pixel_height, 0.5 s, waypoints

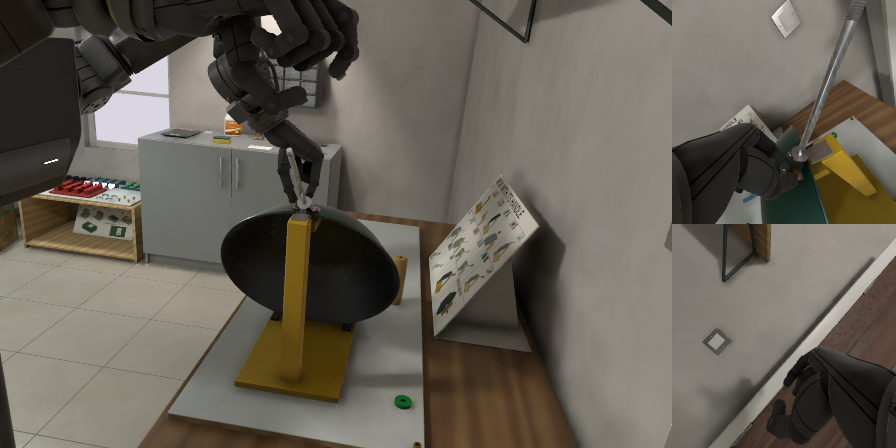R -6 30 354, 63 77 -10, 76 -64 -12, 10, tips 14 23 90, 14 56 92, 5 36 62, -9 34 55, -18 33 50. L -40 221 746, -1 100 0, -100 -1 -5, 0, tips 13 -31 104, 14 -49 105, 5 -37 54, -8 -34 48, -18 -34 44. Base. Camera 538, 3 33 94, 100 -8 0

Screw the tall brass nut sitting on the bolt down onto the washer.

R323093508500500500500t500500500i500500500m500500499r500500500l500500499 L299195317500538499500t501488496i502512495m500499498r500500500l500500500 B500500500
